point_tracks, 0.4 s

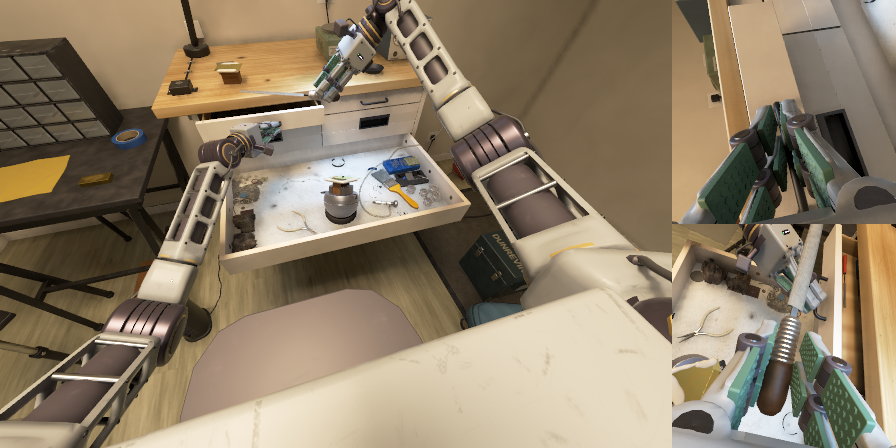R -29 -367 639, -67 50 54, -19 -83 53, 24. L -210 -307 754, 34 -59 73, 6 79 61, 7. Camera 641, 0 -62 -78
0: (356.2, 47.5, 0.574)
1: (325.6, 91.9, 0.627)
2: (322.9, 83.5, 0.651)
10: (246.4, 139.7, 0.667)
11: (270.3, 131.5, 0.763)
12: (268.3, 122.7, 0.746)

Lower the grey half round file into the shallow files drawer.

0: (322.7, 47.7, 0.592)
1: (296.1, 87.7, 0.660)
2: (294.9, 83.0, 0.668)
10: (247.0, 157.4, 0.613)
11: (272.6, 144.7, 0.706)
12: (271.1, 138.0, 0.694)
